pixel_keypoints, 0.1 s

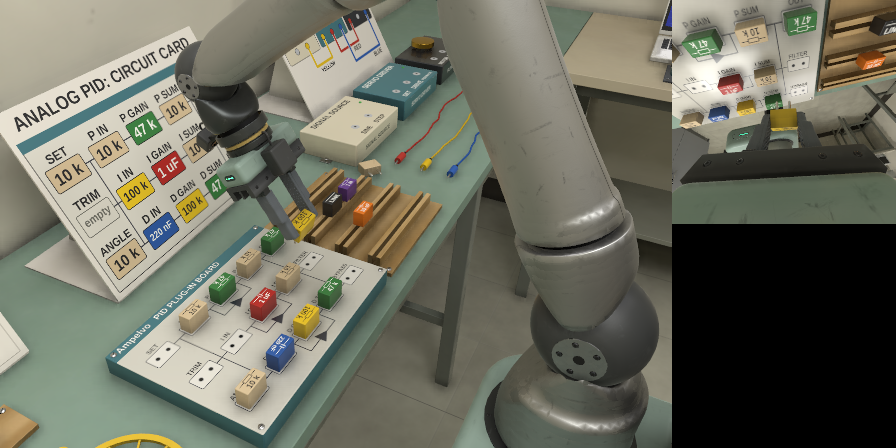R -51 -5 836, 47 80 38, 52 -60 61, 36. Camera 587, 0 -82 -58

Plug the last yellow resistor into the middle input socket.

R379422472429542470438529446
